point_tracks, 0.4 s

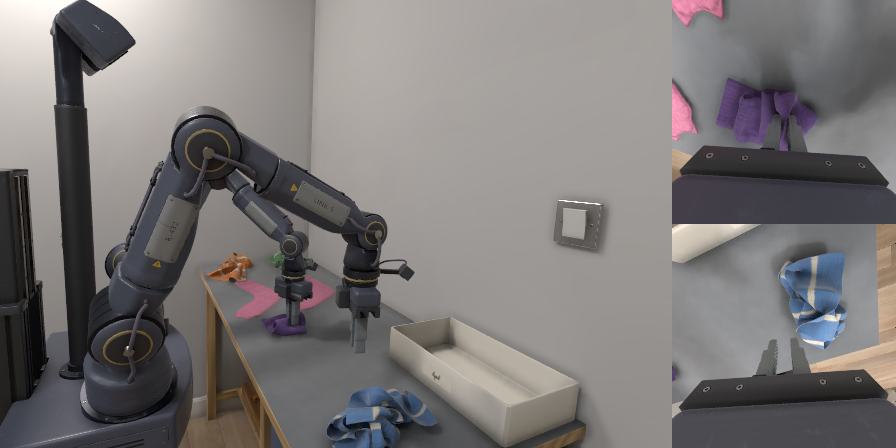R 42 232 748, -4 99 14, 19 15 -97, 18. L -126 278 1119, -4 99 15, 77 13 -63, 9. Base. Camera 1231, 4 -99 -14
0: (359.9, 282.5, 0.731)
1: (354.4, 338.0, 0.767)
2: (359.2, 346.8, 0.730)
10: (292.6, 278.6, 1.101)
11: (295.1, 320.0, 1.110)
12: (288.1, 317.2, 1.128)
base: (0.000, 0.000, 0.000)

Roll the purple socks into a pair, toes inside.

0: (359.9, 282.5, 0.731)
1: (354.3, 337.9, 0.767)
2: (359.1, 346.7, 0.730)
10: (292.8, 279.0, 1.101)
11: (300.2, 322.4, 1.097)
12: (283.6, 315.7, 1.141)
